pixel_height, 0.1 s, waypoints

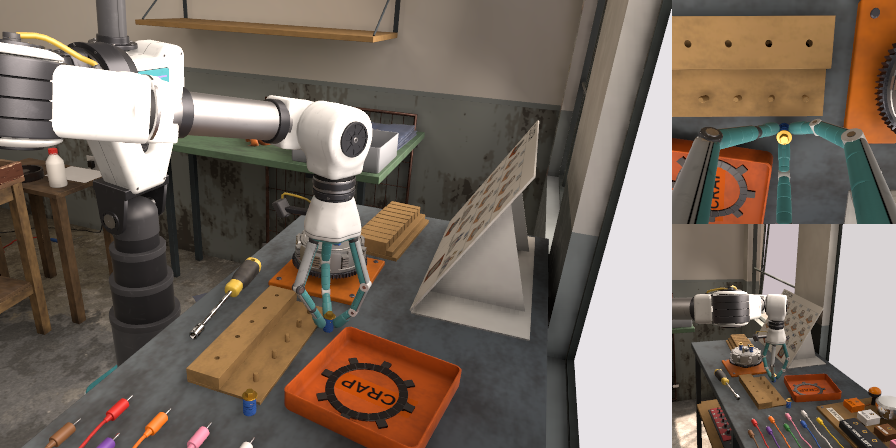R 9 458 691, 0 100 0, 78 0 63, 14, tips 0 -13 200, 11 7 200, -12 7 200. Base. Camera 482, 2 40 92, 100 -4 0

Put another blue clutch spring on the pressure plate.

R328317024500500500486t500505498i493496497m507496497 B500500500
